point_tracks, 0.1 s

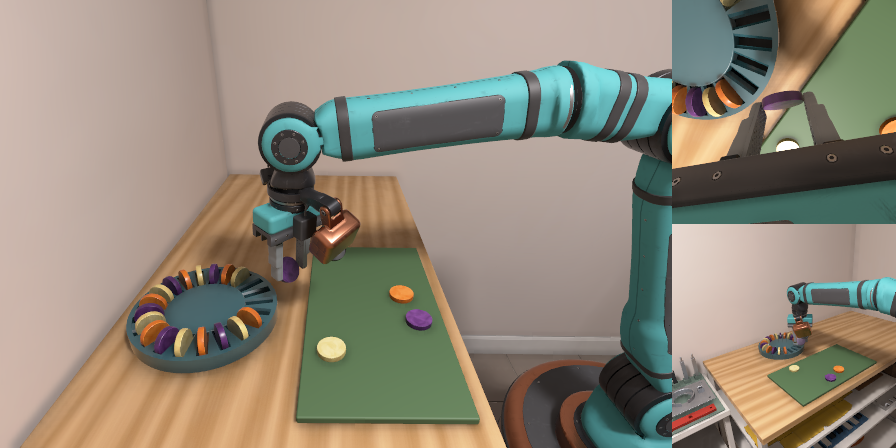R -79 71 640, -7 86 50, 70 -32 64, 42. Base. Camera 455, 1 -89 -45
0: (289.5, 202.1, 0.579)
1: (273.8, 272.4, 0.619)
2: (302.4, 258.1, 0.660)
base: (0.000, 0.000, 0.000)

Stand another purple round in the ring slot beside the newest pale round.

0: (278.5, 204.4, 0.584)
1: (255.9, 265.7, 0.638)
2: (283.3, 253.1, 0.676)
